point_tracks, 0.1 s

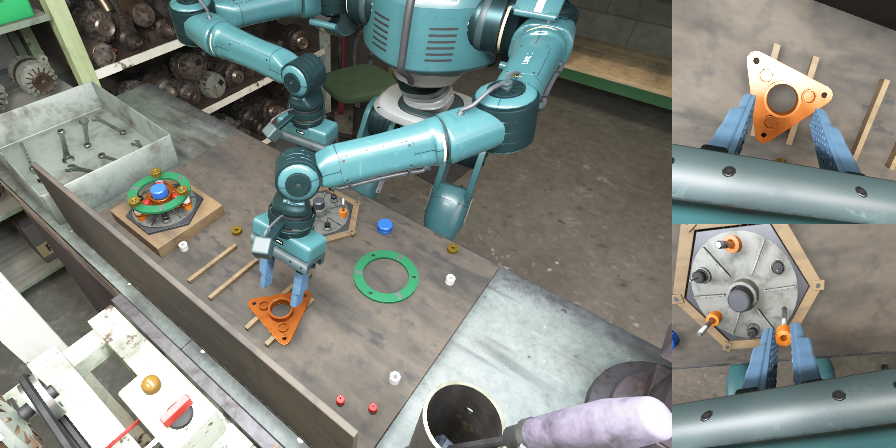R -54 -112 885, 1 70 72, -85 -37 37, 14. L -89 106 694, -17 84 51, -81 -42 40, 55. Base. Camera 650, 0 -70 -71
0: (305.7, 118.9, 0.800)
1: (315.8, 171.8, 0.879)
2: (302.2, 166.5, 0.892)
10: (289.0, 226.5, 0.632)
11: (263.4, 277.2, 0.709)
12: (298.2, 298.9, 0.679)
base: (0.000, 0.000, 0.000)

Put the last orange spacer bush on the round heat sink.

0: (305.8, 120.7, 0.802)
1: (313.0, 172.2, 0.885)
2: (305.1, 169.1, 0.892)
10: (289.2, 226.5, 0.632)
11: (263.5, 277.2, 0.709)
12: (298.3, 299.0, 0.679)
